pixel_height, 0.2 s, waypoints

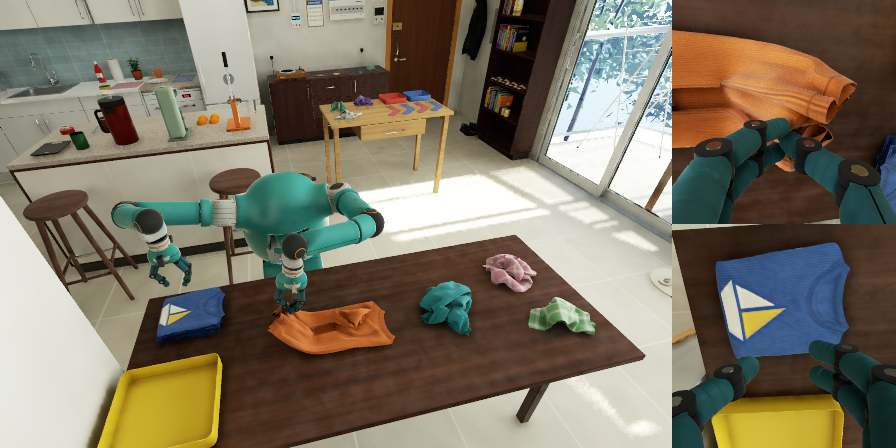R -548 758 792, 0 100 1, 98 0 20, 39, tips 0 -29 145, 12 28 147, -12 28 147. L -180 810 715, -18 98 -4, -96 -18 -20, 0, tips 0 5 145, 12 -4 147, -12 -6 147. Base. Camera 959, -3 58 82, 100 5 0

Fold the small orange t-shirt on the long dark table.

R175280201500500500501t500500500i500500500m500500500 L297302162500500507500t500476486i500519490m500520490 B500500500
